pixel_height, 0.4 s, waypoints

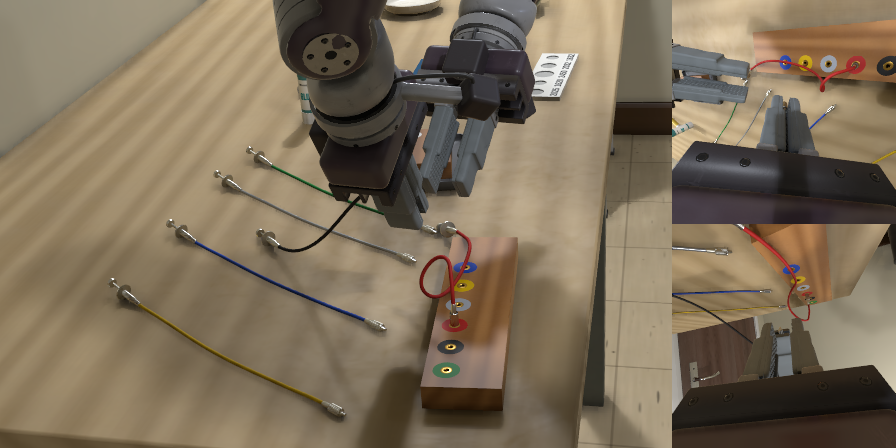R 57 390 870, -36 58 -73, 90 1 -44, 20. L 18 390 815, 21 87 45, -37 50 -79, 6. Camera 489, -5 44 90, 99 10 0

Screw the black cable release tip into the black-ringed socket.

R476178084535475487542 L408209103493489496494
